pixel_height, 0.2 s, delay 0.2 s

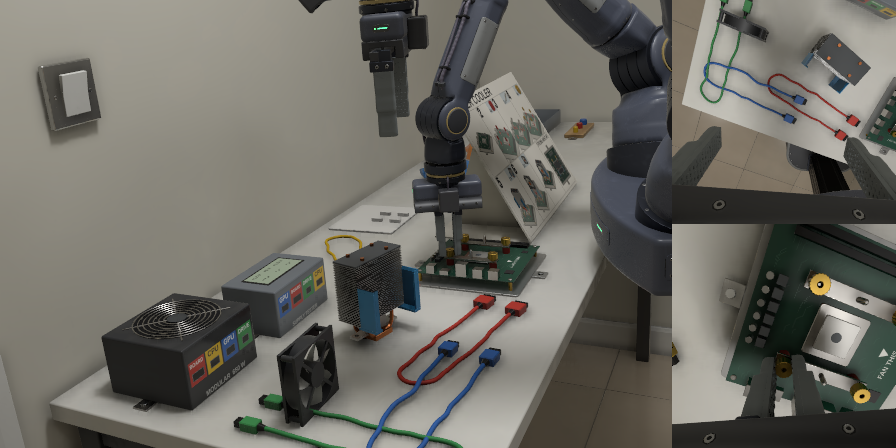R 151 447 1199, 0 100 0, 100 0 -5, 14. L 55 157 889, 0 100 0, 20 0 98, 110. Base. Camera 500, -3 31 95, 100 10 0

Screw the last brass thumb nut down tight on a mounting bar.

R449247053500501500510 L394115342500500500500 B500500500
